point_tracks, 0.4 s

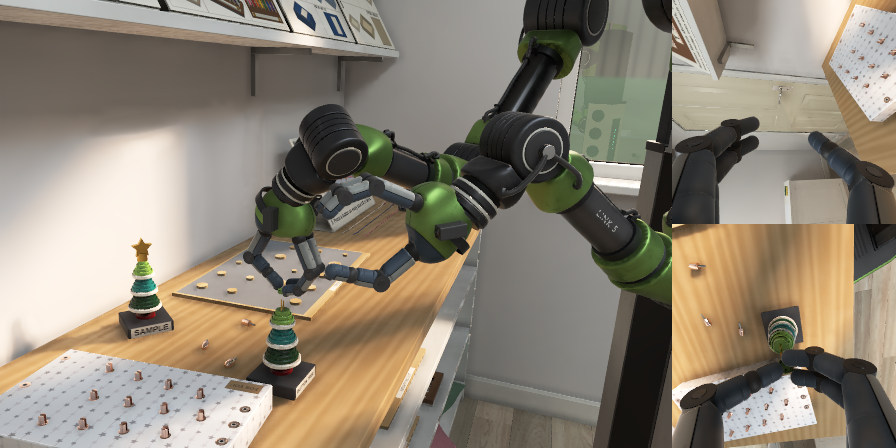R -77 97 817, -4 96 27, 90 16 -41, 2, tips 0 -10 128, 12 6 131, -12 13 132. L 0 17 595, -96 16 -22, 9 95 30, 53, tips 0 35 145, 12 -35 146, -12 -35 146. Base. Camera 1265, 4 -96 -26
0: (283.8, 210.1, 0.784)
1: (275.7, 288.1, 0.822)
2: (288.8, 291.3, 0.812)
3: (0.000, -0.010, 0.128)
4: (0.012, 0.006, 0.131)
5: (-0.012, 0.013, 0.132)
10: (438.6, 220.6, 0.621)
11: (337.6, 270.6, 0.605)
12: (331.4, 205.7, 0.584)
13: (0.000, 0.035, 0.145)
14: (0.012, -0.035, 0.146)
15: (-0.012, -0.035, 0.146)
base: (0.000, 0.000, 0.000)

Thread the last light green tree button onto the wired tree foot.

0: (284.6, 214.3, 0.769)
1: (277.0, 293.8, 0.806)
2: (289.0, 296.7, 0.798)
3: (0.000, -0.006, 0.126)
4: (0.012, 0.007, 0.131)
5: (-0.012, 0.007, 0.128)
10: (438.4, 220.8, 0.622)
11: (337.4, 270.8, 0.605)
12: (331.2, 205.7, 0.584)
13: (0.000, 0.036, 0.145)
14: (0.012, -0.034, 0.146)
15: (-0.012, -0.034, 0.146)
